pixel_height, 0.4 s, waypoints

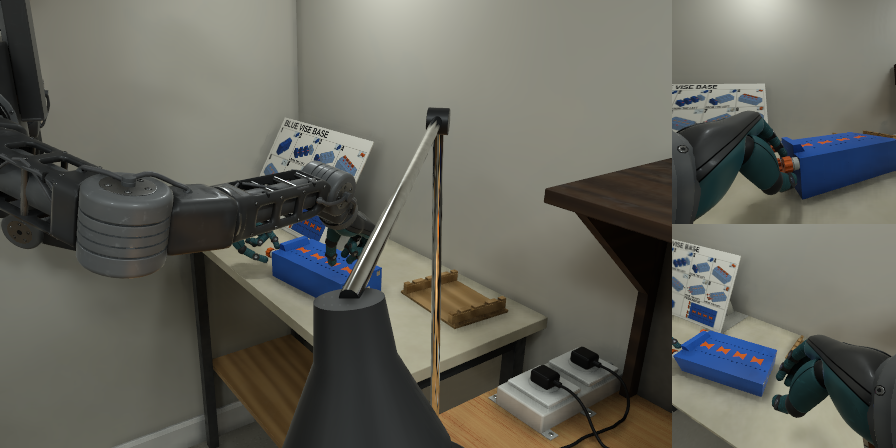R 9 450 1050, -24 93 29, 77 0 64, 20, tips 15 29 124, 24 64 125, 6 64 125, -10 40 66. L -154 541 1298, 76 63 -17, -60 57 -55, 15, tips 15 -26 124, 15 -68 126, 7 -43 74, -10 -40 66. Base. Camera 595, 0 34 94, 100 0 0

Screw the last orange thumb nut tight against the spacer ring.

R340256144500500500501t500500500i500500500m500500500r500500500 L269250054468500535501t500500500i499499500m499500499r500499500 B500500500
